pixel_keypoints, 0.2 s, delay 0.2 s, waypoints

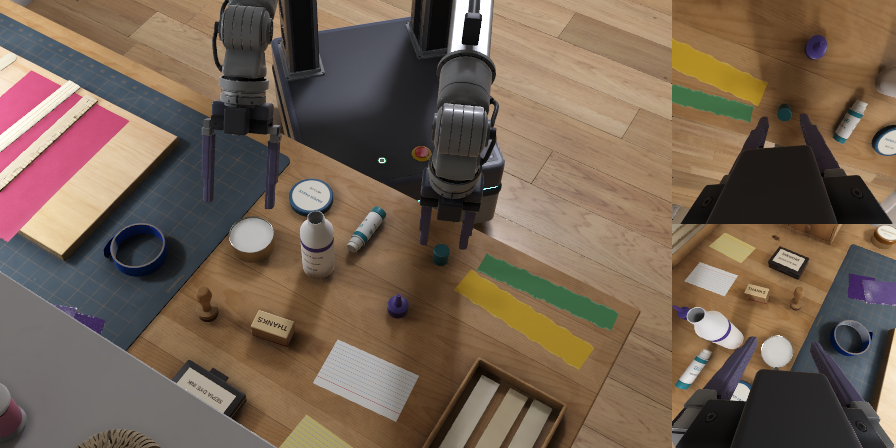R -141 -40 1269, -7 96 28, -98 -11 13, 80. L 159 21 1284, 1 58 81, -99 -11 9, 46. Camera 1116, -2 -58 -81

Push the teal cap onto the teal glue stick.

R409363524438487524373475524 L611470526582538524626545524
